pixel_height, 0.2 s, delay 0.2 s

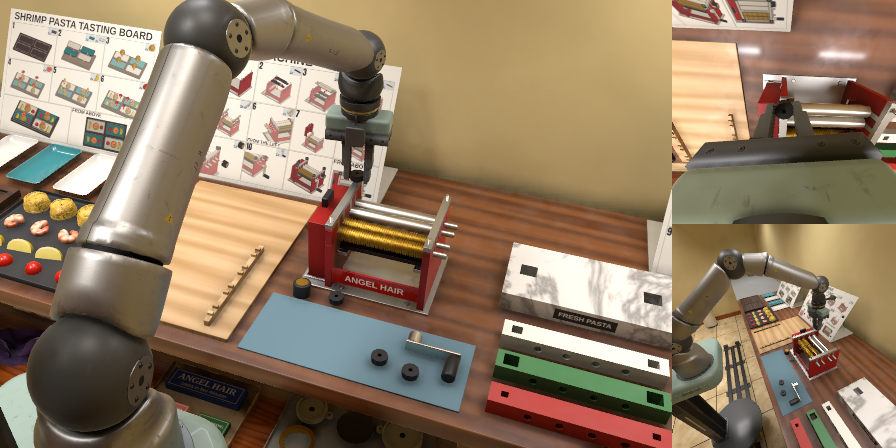R 49 617 1013, 0 100 0, 98 0 -21, 25. Base. Camera 777, 1 59 81, 100 -2 0

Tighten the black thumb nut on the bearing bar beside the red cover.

R356171161500610500475 B500500500
